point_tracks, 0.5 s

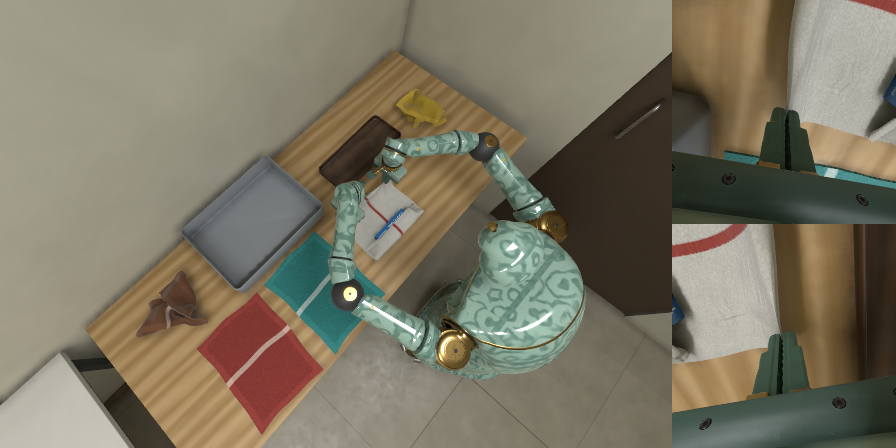R 185 -165 1237, 0 31 95, -73 -65 21, 2. L 38 -19 1191, -1 32 95, 72 66 -22, 2. Base. Camera 1180, -2 -33 -94
0: (390.0, 163.1, 1.123)
1: (387.1, 180.4, 1.235)
2: (382.6, 176.7, 1.240)
10: (347.3, 205.2, 1.078)
11: (348.0, 219.7, 1.189)
12: (343.6, 215.8, 1.194)
base: (0.000, 0.000, 0.000)

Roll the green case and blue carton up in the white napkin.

0: (403.4, 164.4, 1.068)
1: (397.2, 181.0, 1.182)
2: (392.4, 176.8, 1.185)
10: (358.5, 208.9, 1.023)
11: (356.4, 222.3, 1.136)
12: (351.8, 218.0, 1.139)
